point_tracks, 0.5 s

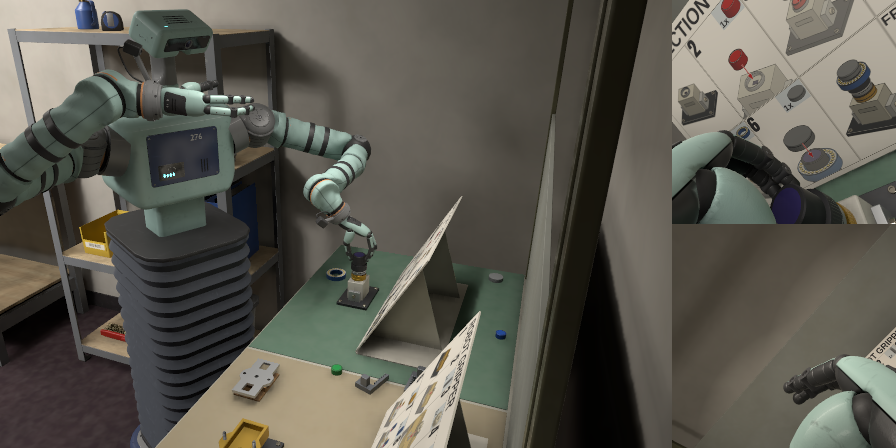R -183 -226 924, 69 -31 65, 71 46 -53, 81, tips 13 -10 103, 18 89 104, 3 90 105. L 61 86 1408, 0 92 38, -100 0 -1, 27, tips 13 -20 104, 20 -59 105, 5 -60 105. Base. Camera 1589, 0 -92 -38
0: (167.2, 104.1, 0.846)
1: (212.4, 82.9, 0.951)
2: (247.5, 102.3, 0.897)
3: (0.013, -0.010, 0.103)
4: (0.018, 0.089, 0.104)
5: (0.003, 0.090, 0.105)
10: (358.7, 213.2, 1.363)
11: (349.1, 255.6, 1.408)
12: (366.9, 255.6, 1.409)
13: (0.013, -0.020, 0.104)
14: (0.020, -0.059, 0.105)
15: (0.005, -0.060, 0.105)
base: (0.000, 0.000, 0.000)

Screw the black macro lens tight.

0: (167.3, 104.1, 0.847)
1: (212.4, 82.8, 0.951)
2: (247.6, 102.2, 0.898)
10: (359.0, 213.4, 1.363)
11: (353.5, 253.8, 1.419)
12: (362.6, 257.5, 1.399)
13: (0.014, -0.034, 0.100)
14: (0.020, -0.051, 0.104)
15: (0.005, -0.052, 0.103)
